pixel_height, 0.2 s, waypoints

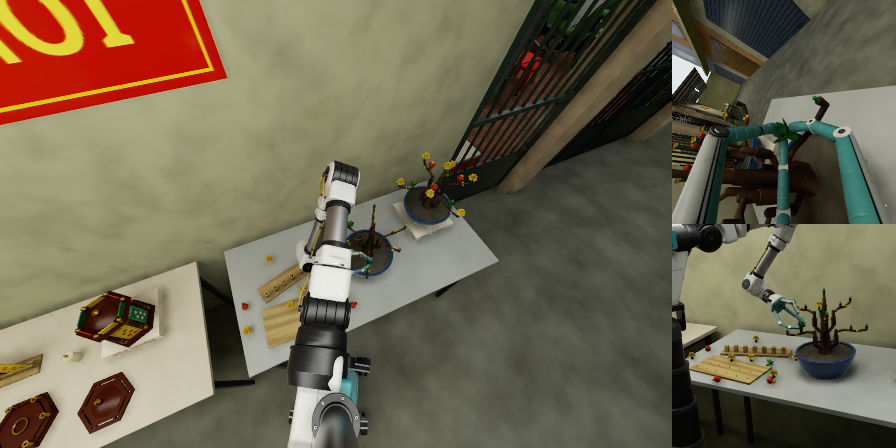R 146 1009 433, 92 38 2, -39 92 1, 17, tips 0 -15 198, 14 7 198, -13 6 198. Base. Head -83 58. Camera 1256, 0 85 53, 100 0 0

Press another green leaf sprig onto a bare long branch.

R367262233500500501523t500532487i459480477m539476477 E500500
